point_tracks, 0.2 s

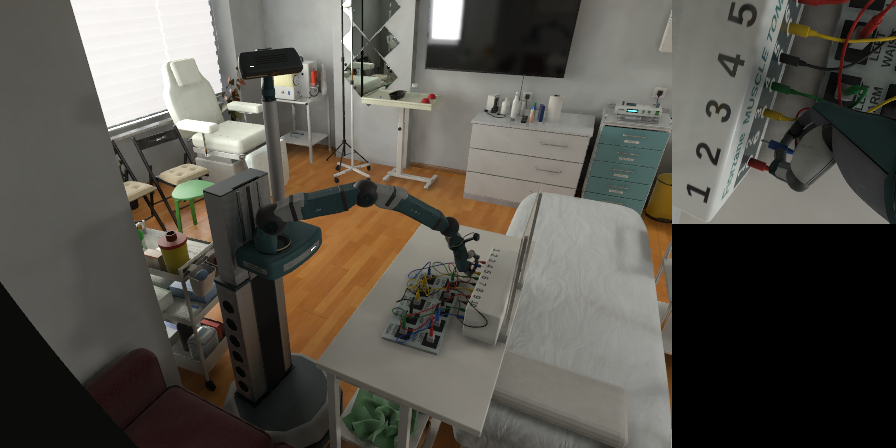R 562 167 1727, 79 22 57, -28 96 3, 1, tips 19 34 106, 19 55 107, 6 45 63. Base. Camera 1915, -3 -87 -49
0: (456.8, 259.8, 1.659)
1: (476.5, 262.3, 1.727)
2: (474.9, 267.4, 1.728)
3: (0.019, 0.034, 0.106)
4: (0.019, 0.055, 0.107)
5: (0.006, 0.045, 0.063)
base: (0.000, 0.000, 0.000)

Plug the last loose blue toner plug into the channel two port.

0: (456.7, 261.3, 1.662)
1: (476.5, 263.8, 1.729)
2: (475.0, 268.6, 1.730)
3: (0.019, 0.048, 0.099)
4: (0.022, 0.043, 0.100)
